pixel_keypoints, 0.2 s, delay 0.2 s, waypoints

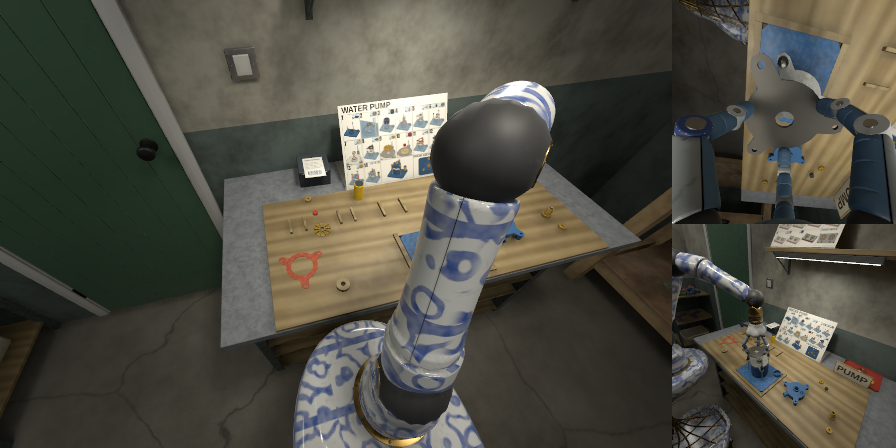R 341 -19 676, 1 63 78, 7 -77 63, 76, tips 0 -46 146, 43 23 147, -37 22 147. Base. Camera 704, 0 -64 -77

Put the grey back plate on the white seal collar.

R645432528630501535623466518t500523494i468483490m530482488 B500499500
